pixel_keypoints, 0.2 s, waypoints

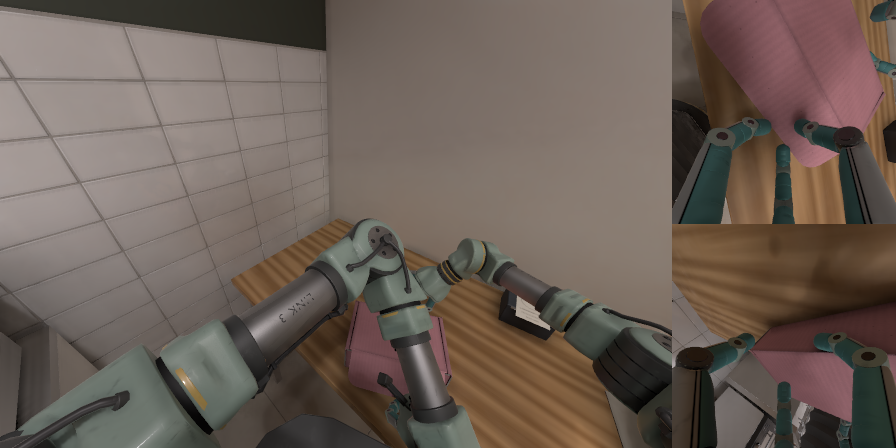R 184 222 642, -61 61 50, 20 73 -65, 76, tips 0 -46 147, 40 23 147, -40 23 147. L 159 372 475, 9 34 93, 25 -92 31, 30, tips 0 22 146, 20 -14 147, -20 -13 147. Base. Camera 1430, 0 -85 -53

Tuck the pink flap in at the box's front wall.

R597584498557593494569637503t500501500i499502500m500500500 L590799497575739496572774500t500500500i500504499m499501500 B500500500
